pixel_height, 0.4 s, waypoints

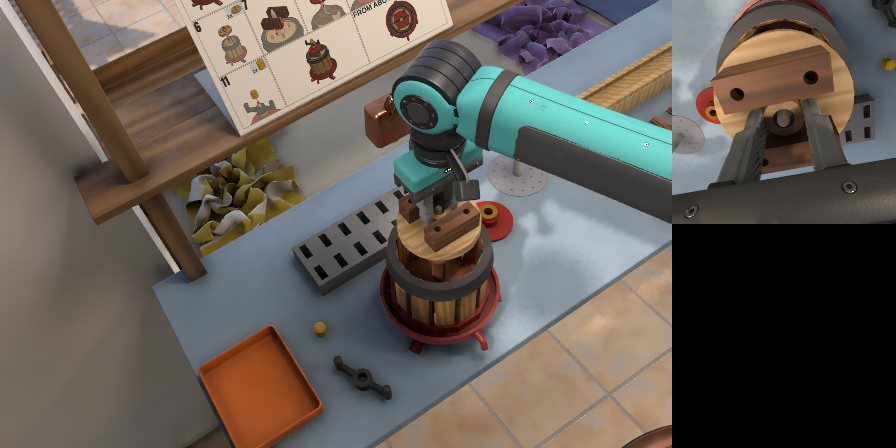R 51 710 539, 0 100 0, -85 0 -52, 31. Camera 989, -11 80 59, 99 13 0

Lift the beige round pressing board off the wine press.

R449162366500500500469
